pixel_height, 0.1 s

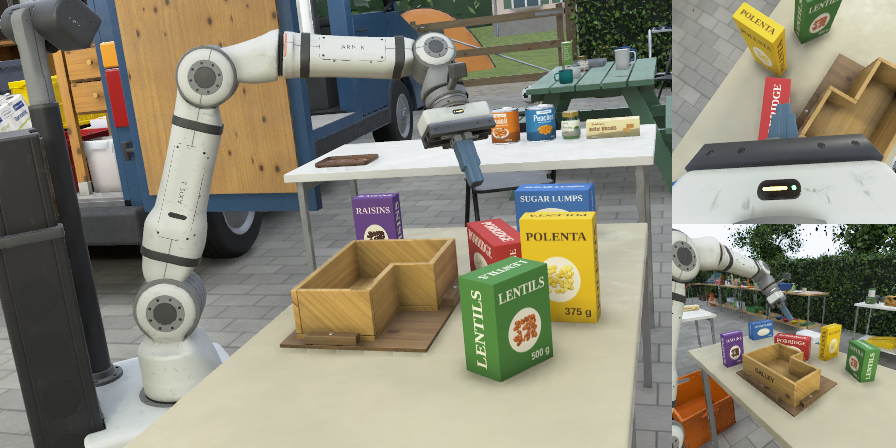R 187 258 1273, 16 81 -56, -96 0 -27, 0. Base. Camera 442, -3 23 97, 99 12 0

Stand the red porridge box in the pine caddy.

R474177184500501500500 B500500500
